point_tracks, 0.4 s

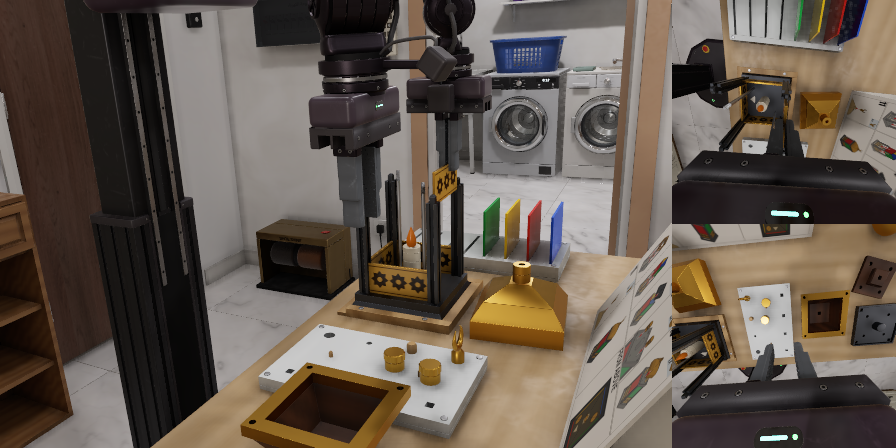R 27 -14 618, 6 95 29, -47 29 -83, 28. L 165 -91 874, 6 95 29, 88 9 -47, 3. Base. Camera 376, -6 -95 -29
0: (354.9, 90.8, 0.583)
1: (371.0, 203.2, 0.638)
2: (350.8, 215.5, 0.598)
10: (447.5, 76.5, 0.839)
11: (455.7, 161.1, 0.869)
12: (440.5, 160.5, 0.879)
base: (0.000, 0.000, 0.000)

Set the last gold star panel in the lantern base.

0: (354.8, 90.8, 0.583)
1: (370.9, 203.2, 0.638)
2: (350.7, 215.6, 0.598)
10: (447.9, 88.9, 0.843)
11: (455.0, 172.6, 0.874)
12: (441.8, 172.0, 0.883)
